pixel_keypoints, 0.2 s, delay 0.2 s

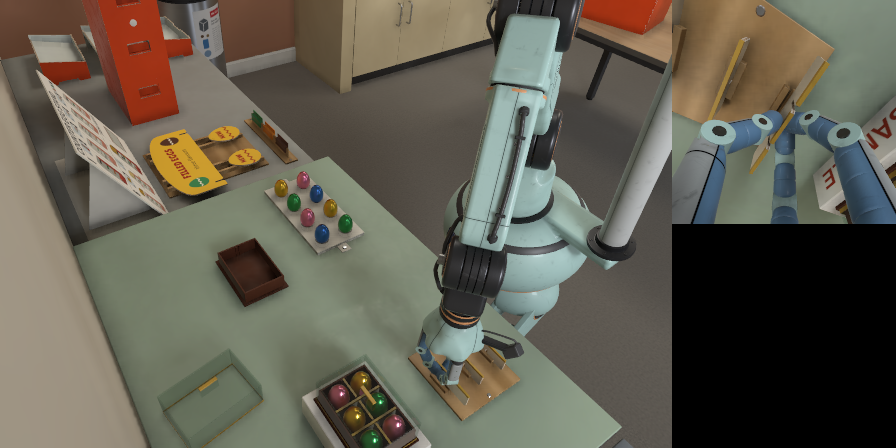R 177 243 853, -3 74 67, -83 35 -43, 1, tips 0 -10 146, 7 5 146, -6 5 146. Base. Camera 800, 3 -74 -68

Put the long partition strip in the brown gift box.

R570596521566661518559667521t500509495i490493494m509493494
